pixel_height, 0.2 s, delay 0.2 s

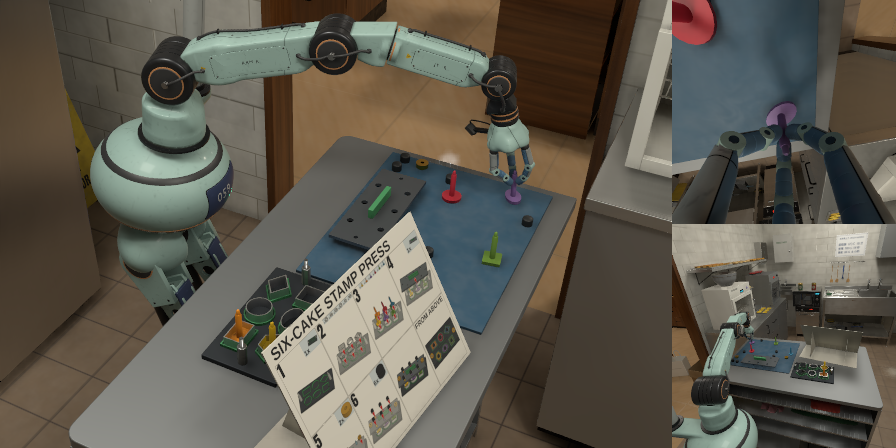R 418 1144 1670, 25 97 -4, 88 -21 42, 7, tips 0 -11 146, 9 5 147, -11 6 146. Base. Camera 1211, 1 61 79, 100 -2 0

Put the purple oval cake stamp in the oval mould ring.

R500174096500500500493t500512494i484491490m516490490
